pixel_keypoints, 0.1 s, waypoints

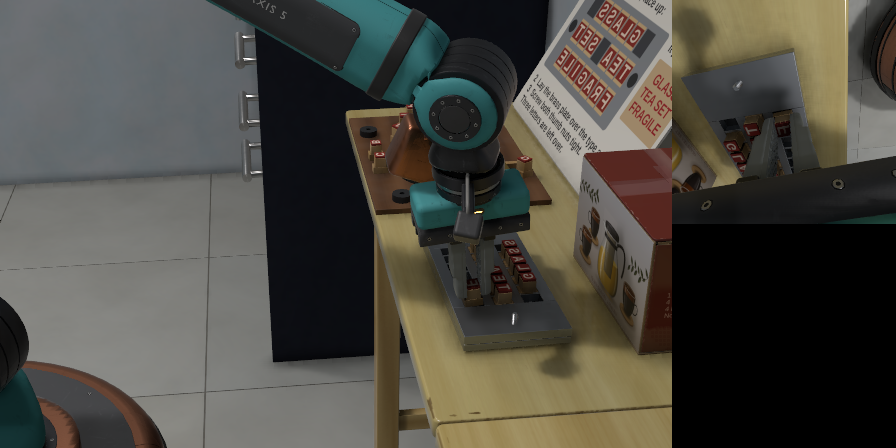R 142 61 1092, 10 81 58, -99 16 -4, 14. Camera 606, -2 -89 -46

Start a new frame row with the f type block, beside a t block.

R641442520646594506627596506
